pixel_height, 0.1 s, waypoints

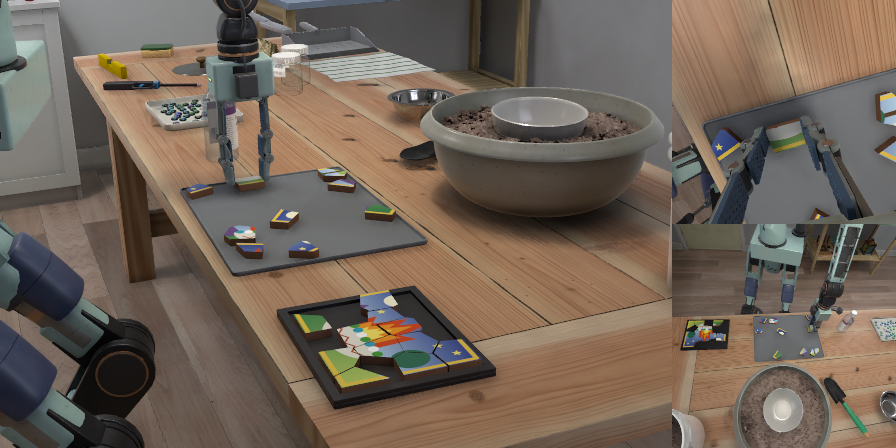R -159 473 1461, 0 100 0, 94 0 33, 44. Base. Camera 510, -1 37 93, 100 3 0

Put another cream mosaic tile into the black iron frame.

R253164066500526500492 B500500500
